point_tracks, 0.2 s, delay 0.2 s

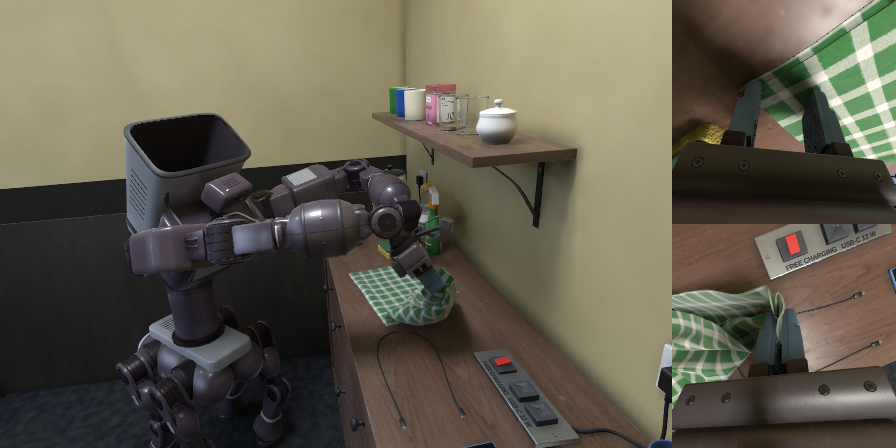R 213 130 940, 62 78 3, -12 14 -98, 3. L 237 125 1436, 7 94 32, -51 31 -80, 41. Camera 1509, -6 -94 -33
0: (399.8, 240.0, 0.936)
1: (433.8, 282.2, 0.951)
2: (434.9, 285.2, 0.929)
10: (406.7, 226.7, 1.397)
11: (403.6, 264.8, 1.412)
12: (410.7, 257.6, 1.461)

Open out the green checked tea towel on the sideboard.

0: (400.0, 240.5, 0.936)
1: (434.0, 282.9, 0.950)
2: (435.0, 285.5, 0.930)
10: (406.7, 228.7, 1.399)
11: (403.7, 266.7, 1.414)
12: (410.7, 259.5, 1.463)
